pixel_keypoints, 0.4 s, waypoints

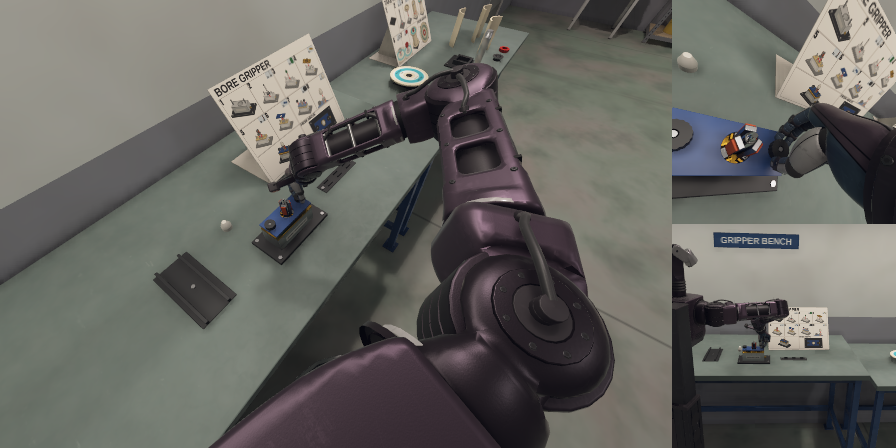R -98 -73 670, 5 64 77, -44 -68 59, 19, tips 10 23 104, 20 54 105, 5 55 105, -9 34 54, -18 33 49. Base. Camera 612, 0 -56 -83

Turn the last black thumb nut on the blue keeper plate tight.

R458399500461460507463452493t506530487i497484495m500484493r500500497l501501498 B500500500
